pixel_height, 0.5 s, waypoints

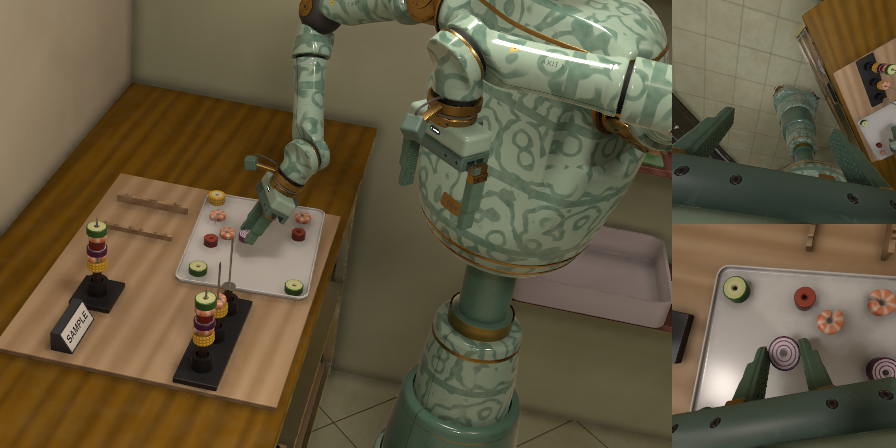R -40 1185 1784, -48 87 -12, -24 0 97, 35. L 215 694 1172, 0 100 0, -59 0 81, 110. Base. Camera 1254, 6 54 84, 99 -12 0

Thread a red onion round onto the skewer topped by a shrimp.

R242219153500509500494 L435197560 B500500500
